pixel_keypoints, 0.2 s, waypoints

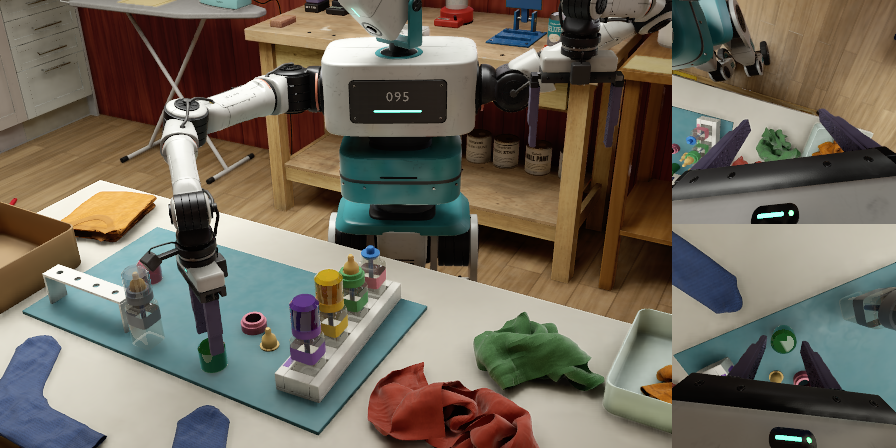R -230 205 1414, 4 88 48, -47 -41 79, 63. L 444 -161 1475, 5 88 48, 99 1 -13, 128. Base. Camera 916, -5 -88 -48

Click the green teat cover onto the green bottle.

R368604510 L737282500 B500500500
